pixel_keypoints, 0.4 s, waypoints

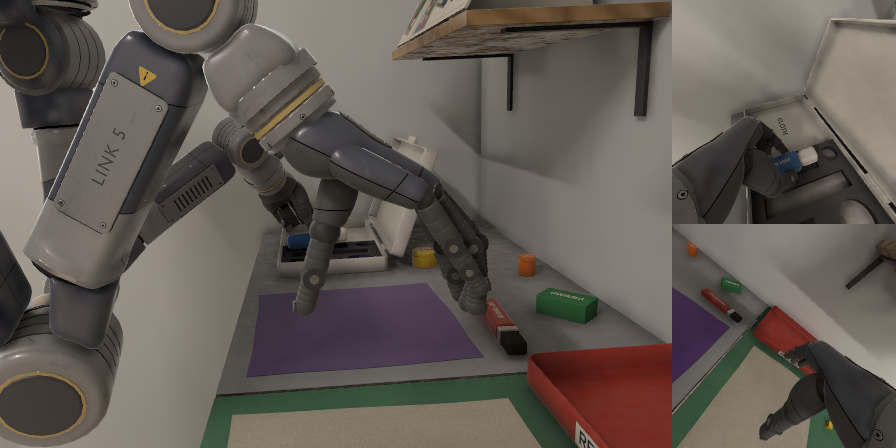R 36 52 408, 5 98 22, 100 -6 5, 96, tips 15 -12 123, 21 106 124, 4 106 125, -13 107 122, -28 104 102. L -32 13 999, 53 82 22, 7 22 -97, 14, tips 15 -26 124, 15 -65 125, 6 -45 63, -10 -42 56, -22 -41 51. Base. Camera 274, -5 -97 -22

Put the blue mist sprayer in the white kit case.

R542358500470610500624595500 L445431502481518508480513495t501486497i502514496m500500500r500500500l500500500 B500500500
